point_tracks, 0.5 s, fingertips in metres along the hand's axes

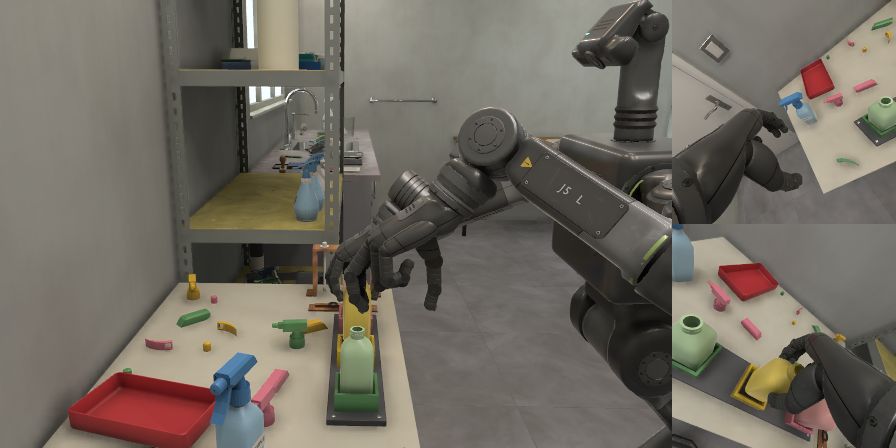R 38 135 1083, 0 97 26, -100 -1 3, 49, tips 15 12 125, 23 76 125, 6 76 125, -10 42 56, -22 41 51. L 76 94 695, 0 96 27, 100 1 -2, 68, tips 15 -5 124, 24 -88 125, 6 -89 125, -10 -40 66, -22 -39 59. Base. Camera 564, 0 -97 -26
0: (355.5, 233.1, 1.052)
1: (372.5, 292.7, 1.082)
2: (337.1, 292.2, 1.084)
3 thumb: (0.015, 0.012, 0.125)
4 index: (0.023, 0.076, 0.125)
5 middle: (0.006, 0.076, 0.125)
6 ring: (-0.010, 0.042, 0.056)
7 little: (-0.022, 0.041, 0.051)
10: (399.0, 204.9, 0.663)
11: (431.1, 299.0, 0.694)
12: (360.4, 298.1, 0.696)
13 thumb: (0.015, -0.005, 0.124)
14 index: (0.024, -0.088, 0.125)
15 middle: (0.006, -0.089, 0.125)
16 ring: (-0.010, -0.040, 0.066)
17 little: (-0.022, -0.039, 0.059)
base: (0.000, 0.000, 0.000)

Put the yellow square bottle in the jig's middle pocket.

0: (354.6, 255.6, 1.064)
1: (367.8, 313.6, 1.095)
2: (340.4, 313.4, 1.096)
3 thumb: (0.016, 0.031, 0.122)
4 index: (0.023, 0.067, 0.124)
5 middle: (0.006, 0.068, 0.124)
6 ring: (-0.010, 0.041, 0.057)
7 little: (-0.021, 0.040, 0.052)
10: (399.2, 204.9, 0.663)
11: (431.2, 299.0, 0.694)
12: (360.4, 298.0, 0.696)
13 thumb: (0.015, -0.006, 0.124)
17 little: (-0.021, -0.039, 0.059)
